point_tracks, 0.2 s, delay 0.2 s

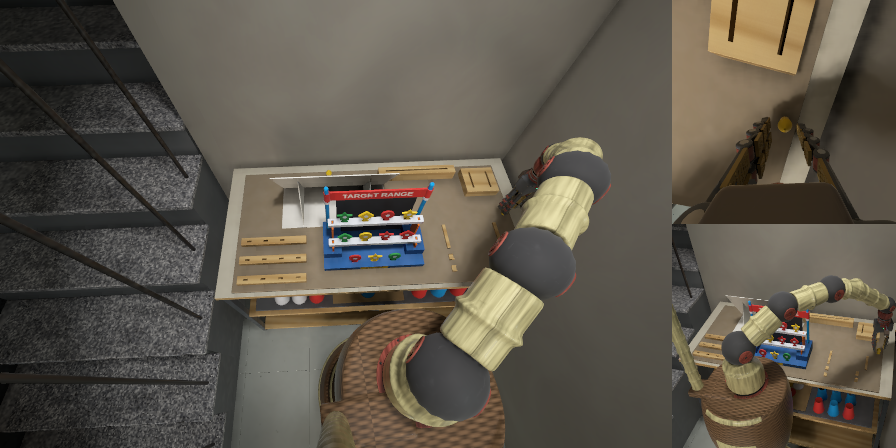R 671 -70 1141, 0 48 87, 94 -29 16, 42. Base. Camera 1036, 0 -48 -88
0: (527.0, 186.4, 1.036)
1: (502.6, 207.2, 1.136)
2: (516.3, 202.7, 1.146)
base: (0.000, 0.000, 0.000)

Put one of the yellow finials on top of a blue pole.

0: (523.2, 190.7, 1.057)
1: (501.9, 209.7, 1.159)
2: (510.6, 206.8, 1.166)
